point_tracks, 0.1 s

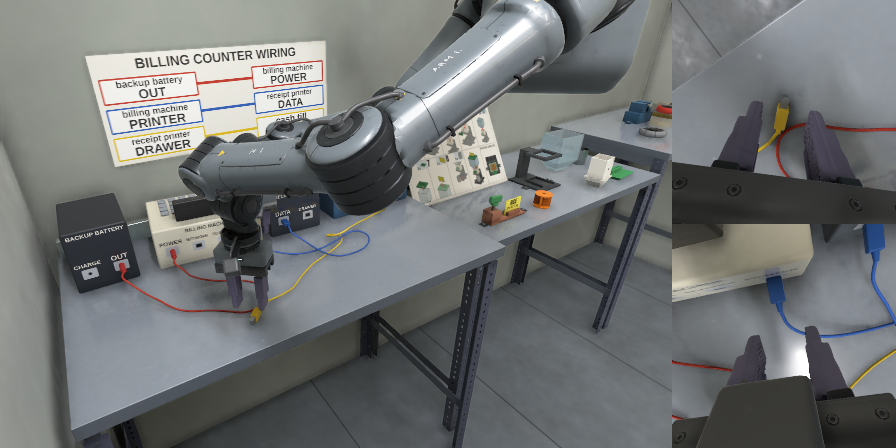R -192 11 991, -11 72 69, 91 -21 36, 40. L -164 144 808, 2 89 46, -99 -6 16, 40. Base. Camera 560, -1 -89 -46
0: (251.5, 188.0, 0.909)
1: (240.5, 230.6, 0.980)
2: (265.4, 225.0, 1.002)
10: (241.4, 244.5, 0.752)
11: (234.1, 297.4, 0.812)
12: (264.0, 300.3, 0.803)
base: (0.000, 0.000, 0.000)

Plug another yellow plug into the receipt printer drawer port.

10: (241.9, 248.4, 0.756)
11: (237.3, 301.0, 0.815)
12: (261.6, 303.4, 0.807)
